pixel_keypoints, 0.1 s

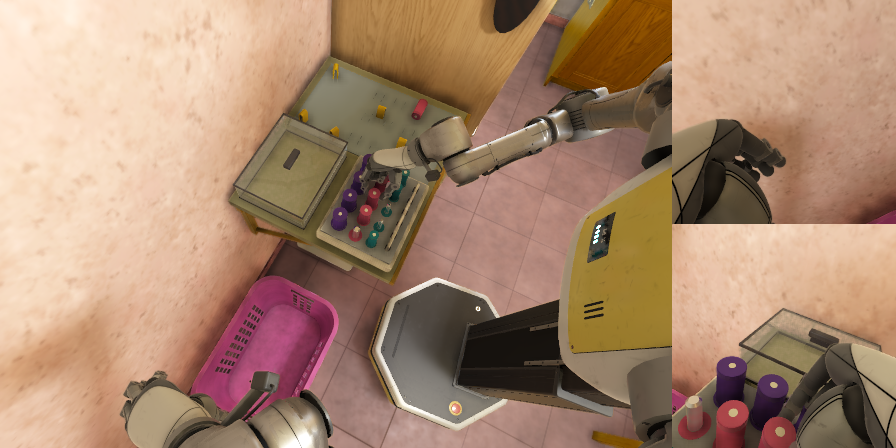R 99 -79 927, -17 64 74, -93 -35 9, 14, tips 15 30 134, 16 71 135, 7 48 68, -11 46 60. L -197 246 509, -3 37 93, 94 34 -11, 104, tips 9 10 133, 25 -112 135, 6 -113 135, -11 -113 131. Base. Camera 950, 3 -37 -93

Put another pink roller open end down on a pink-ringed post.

R550399508541456508533452506t498514496i502487496m500500500r500500500 L323773500 B500500500
